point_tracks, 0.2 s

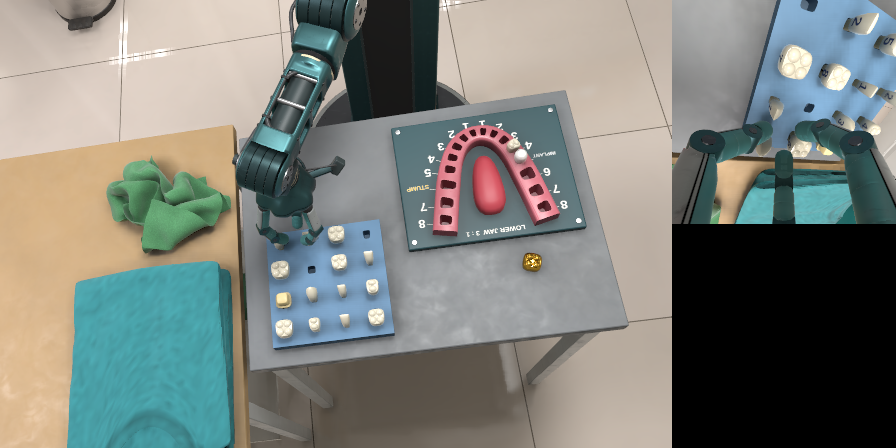R -70 14 1114, 9 62 78, -11 78 -61, 26, tips 0 -21 153, 18 11 153, -18 10 153. Base. Camera 1110, -12 -36 -92
0: (283.7, 184.3, 1.021)
1: (296.0, 220.6, 1.128)
2: (292.0, 241.7, 1.100)
3: (0.000, -0.021, 0.153)
4: (0.018, 0.011, 0.153)
5: (-0.018, 0.010, 0.153)
base: (0.000, 0.000, 0.000)

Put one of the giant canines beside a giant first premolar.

0: (270.3, 190.9, 1.018)
1: (283.4, 223.4, 1.128)
2: (271.8, 243.9, 1.105)
4: (0.018, 0.010, 0.153)
5: (-0.017, 0.010, 0.153)
